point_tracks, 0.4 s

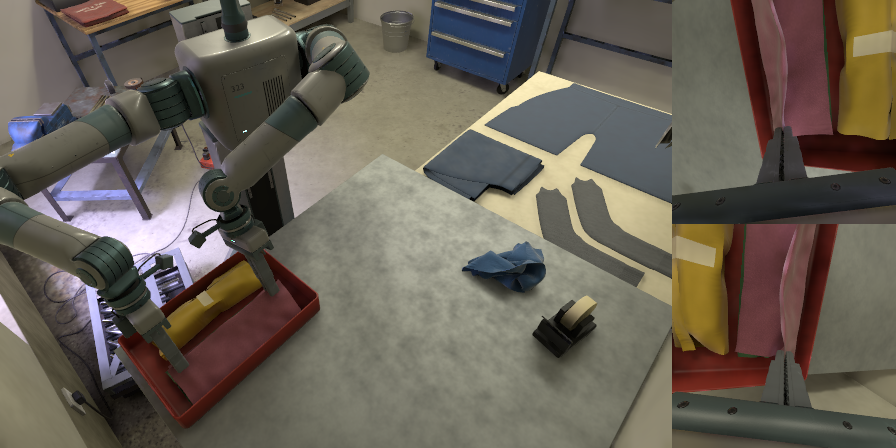R -310 275 847, 30 81 50, 65 21 -73, 3. L -145 143 957, 31 81 50, -65 -20 73, 3. Base. Camera 887, -5 -68 -73
0: (146.6, 319.5, 0.787)
1: (176.2, 359.3, 0.856)
2: (180.6, 364.4, 0.839)
10: (248.1, 245.1, 0.897)
11: (267.6, 285.6, 0.965)
12: (273.0, 288.8, 0.949)
base: (0.000, 0.000, 0.000)

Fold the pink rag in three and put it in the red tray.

0: (143.3, 316.3, 0.818)
1: (173.2, 356.0, 0.884)
2: (177.2, 360.7, 0.866)
10: (241.8, 244.7, 0.929)
11: (262.2, 284.6, 0.994)
12: (267.4, 287.5, 0.976)
